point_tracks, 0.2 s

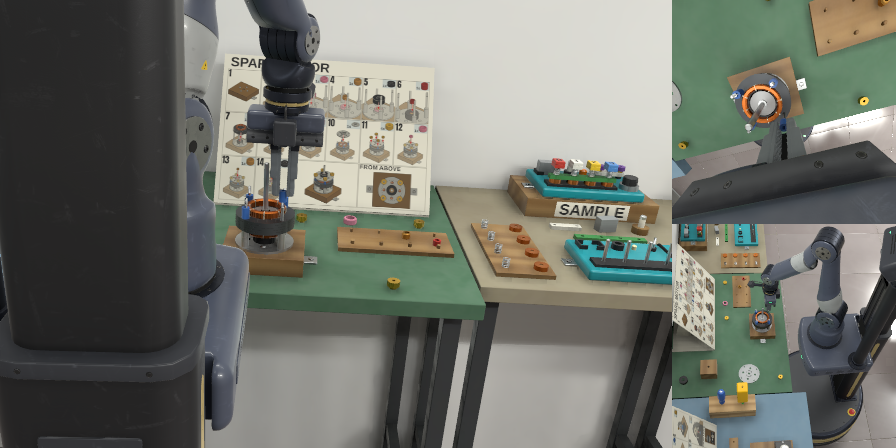R -80 -56 1041, -7 92 39, 100 6 5, 11. Base. Camera 491, 7 -92 -38
0: (285.8, 108.7, 0.995)
1: (272.3, 185.5, 1.040)
2: (292.4, 186.7, 1.042)
base: (0.000, 0.000, 0.000)

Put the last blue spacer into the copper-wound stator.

0: (285.9, 121.0, 1.001)
1: (276.0, 197.1, 1.047)
2: (289.0, 197.9, 1.048)
